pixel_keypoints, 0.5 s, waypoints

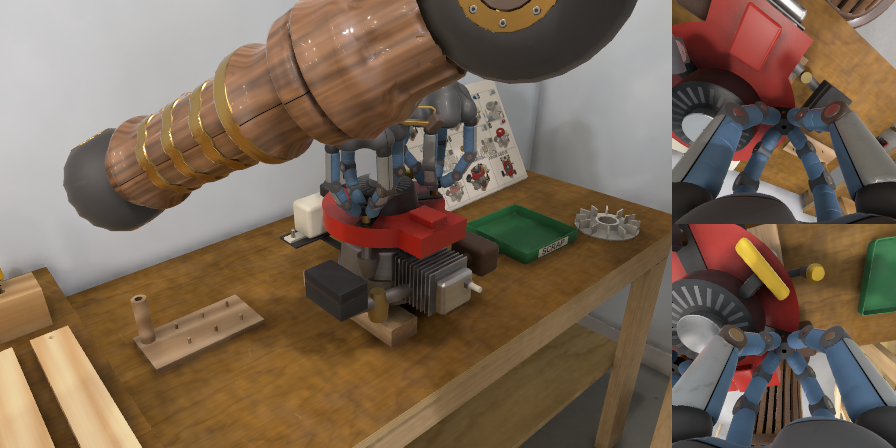R 179 -84 1023, 4 89 45, 95 10 -30, 19, tips 0 -19 177, 20 0 177, 0 20 177, -19 0 177. L 50 -33 935, 4 89 45, 45 38 -81, 19, tips 0 20 177, 19 0 177, 0 -19 177, -19 1 178. Base. Camera 1373, -4 -89 -45

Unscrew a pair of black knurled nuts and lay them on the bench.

R599332499590428495603428503t500523485i467499477m501467477r532501477 L527363499534470506524463492t500477486i467501477m501532478r534501476 B500500500
